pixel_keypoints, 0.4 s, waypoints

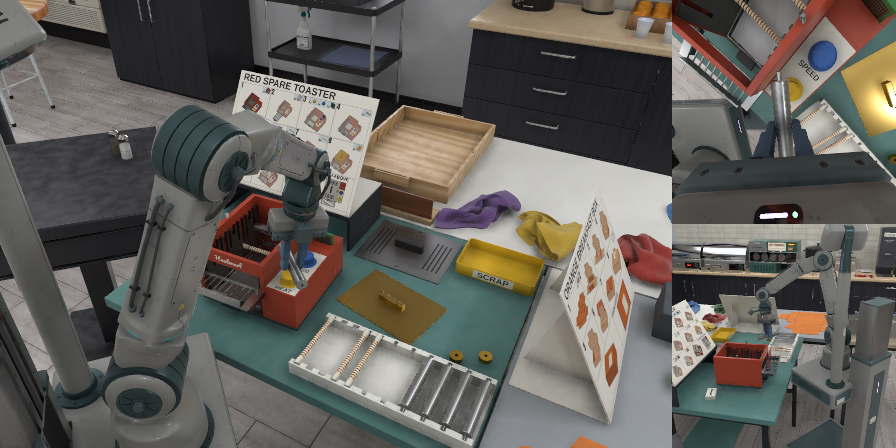R -89 79 1135, -16 84 52, 92 -6 38, 23. Base. Camera 913, 0 -82 -58

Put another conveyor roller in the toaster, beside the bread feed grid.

R428429524414510513427506517 B500500500
